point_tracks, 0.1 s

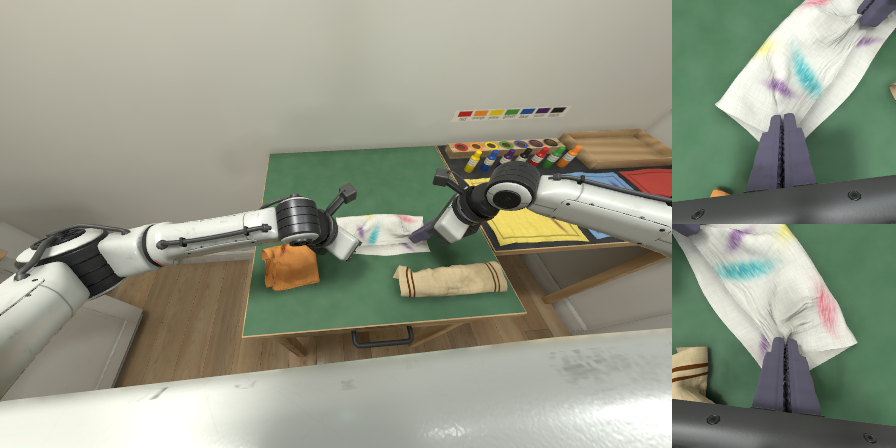R 210 33 585, -26 36 90, 65 -62 44, 3. L 33 42 577, 35 18 92, 75 54 -39, 3. Base. Head -6 54. Camera 1323, 0 -58 -81
0: (448.0, 218.3, 0.478)
1: (413.0, 238.5, 0.580)
2: (417.3, 232.9, 0.590)
10: (330.6, 233.0, 0.467)
11: (351.0, 241.9, 0.573)
12: (344.3, 236.9, 0.582)
base: (0.000, 0.000, 0.000)
head: (-0.098, 0.949)

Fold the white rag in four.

0: (447.7, 219.2, 0.479)
1: (412.7, 239.5, 0.581)
2: (417.4, 233.4, 0.592)
10: (330.6, 233.5, 0.468)
11: (351.3, 242.5, 0.574)
12: (344.0, 237.1, 0.584)
head: (-0.101, 0.949)
